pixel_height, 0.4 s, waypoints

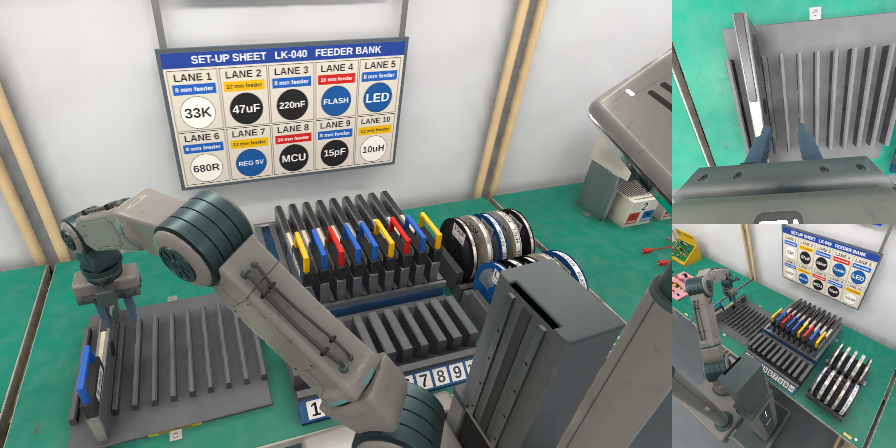R -419 710 650, 0 100 0, 95 0 30, 36. Base. Camera 827, 2 58 81, 100 -3 0

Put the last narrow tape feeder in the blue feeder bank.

R094335100500500500500
